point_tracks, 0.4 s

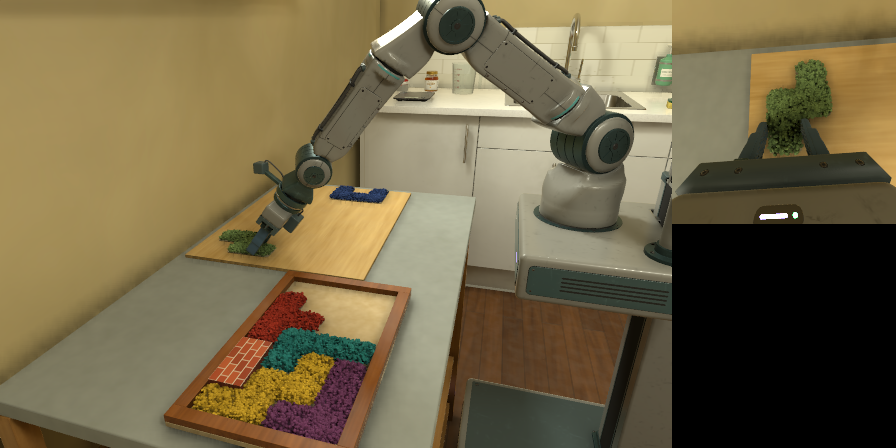R -166 40 1043, -55 69 48, 29 -38 88, 47. Base. Camera 469, -2 -92 -39
0: (285.8, 202.3, 0.986)
1: (251.0, 248.3, 1.013)
2: (264.4, 235.4, 1.072)
base: (0.000, 0.000, 0.000)

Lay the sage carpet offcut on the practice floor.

0: (285.7, 192.2, 0.975)
1: (251.6, 238.0, 1.007)
2: (263.1, 227.3, 1.057)
